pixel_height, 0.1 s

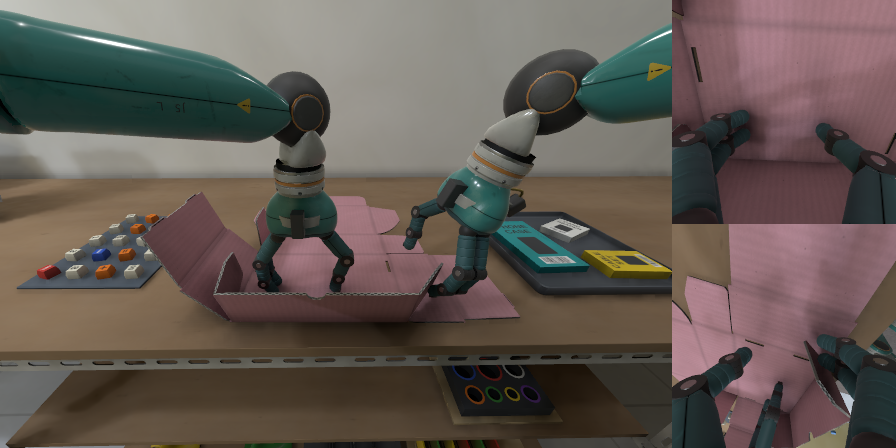R 131 225 303, -30 94 14, 26 22 -94, 71, tips 0 -44 144, 12 43 145, -12 45 145. L -45 254 293, -1 100 0, 100 1 -1, 73, tips 0 44 145, 12 -46 146, -12 -46 146. Base. Head 0 28. Camera 272, 0 47 88, 100 0 0

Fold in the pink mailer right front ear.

R405256046490500499499t500500499i500500500m500497500 L304290002499500500503t500502501i500500501m500500501 B500500500
